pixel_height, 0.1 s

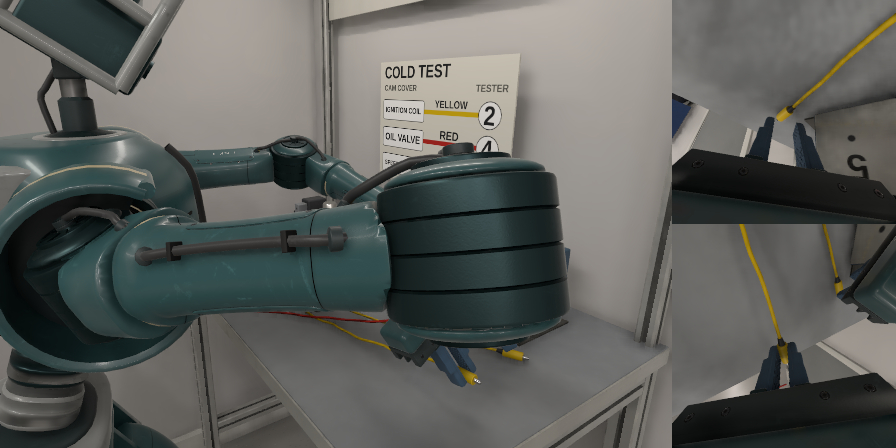R 157 360 520, 51 86 8, 68 -46 57, 12. L 261 386 646, 61 79 -10, 21 -4 98, 28. Base. Camera 424, 0 29 96, 100 1 0

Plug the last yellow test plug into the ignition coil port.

R460369065500500500488 L509343024500500500500 B500500500
